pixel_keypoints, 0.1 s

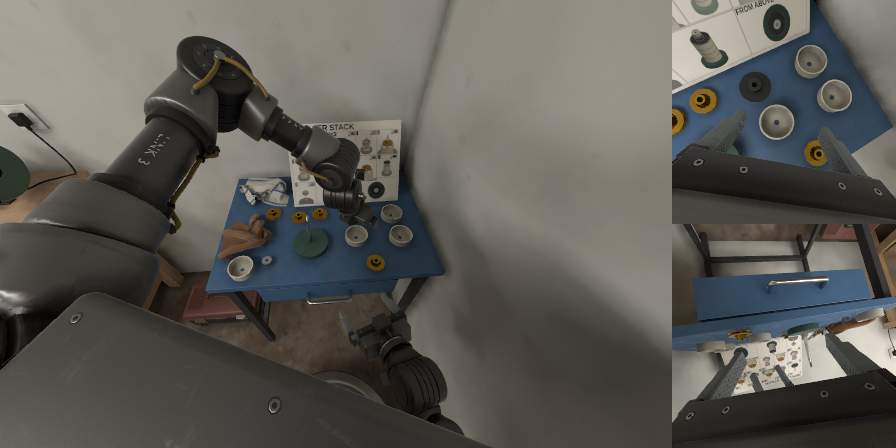R 73 214 583, -34 -32 88, -92 29 -25, 110. L 72 -21 700, 27 22 94, 82 46 -35, 100. Base. Head 18 50. Camera 1454, 0 -64 -77

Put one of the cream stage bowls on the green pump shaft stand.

R552677500 L515478525538501532504482518 B500500500
